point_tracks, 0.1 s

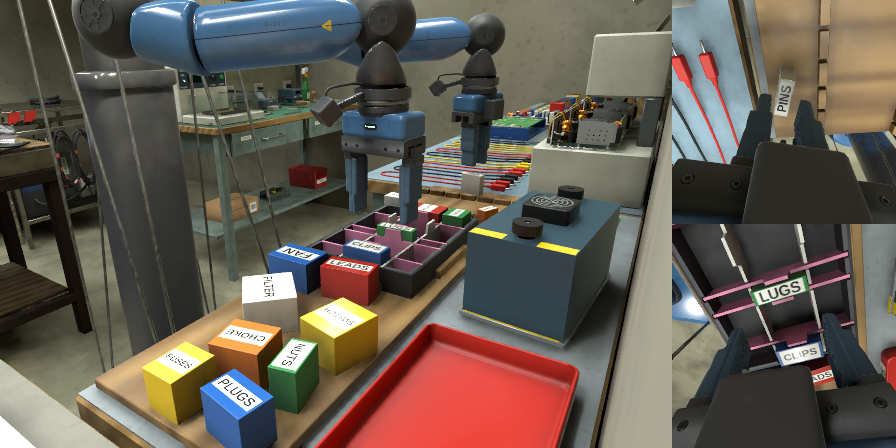R 61 -22 614, 3 94 34, 75 20 -63, 70. L 271 -129 921, 3 94 34, -77 24 -59, 24. Base. Camera 281, -3 -94 -34
0: (381.8, 112.7, 0.574)
1: (354.6, 200.4, 0.642)
2: (411.0, 212.7, 0.586)
10: (477.8, 94.1, 0.880)
11: (466.3, 159.0, 0.908)
12: (479.8, 155.6, 0.934)
base: (0.000, 0.000, 0.000)

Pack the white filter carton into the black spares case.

0: (352.8, 118.5, 0.537)
1: (331.6, 209.0, 0.611)
2: (379.3, 227.0, 0.544)
10: (477.6, 93.7, 0.880)
11: (466.2, 158.7, 0.907)
12: (479.7, 155.3, 0.933)
